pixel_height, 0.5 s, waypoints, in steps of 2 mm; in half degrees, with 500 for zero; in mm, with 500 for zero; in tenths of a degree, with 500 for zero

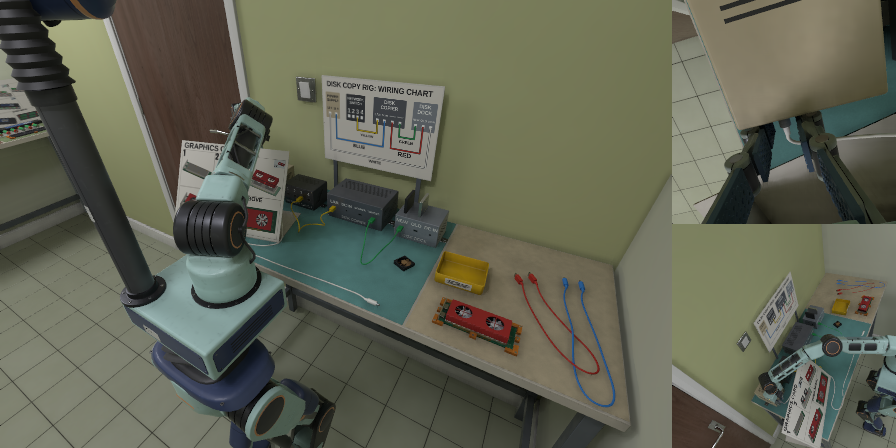R -339 611 1223, 1 100 1, 86 0 -51, 23. Base. Camera 1527, -1 56 83, 100 2 0

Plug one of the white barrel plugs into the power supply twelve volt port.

R251163497501478500500 B500500500
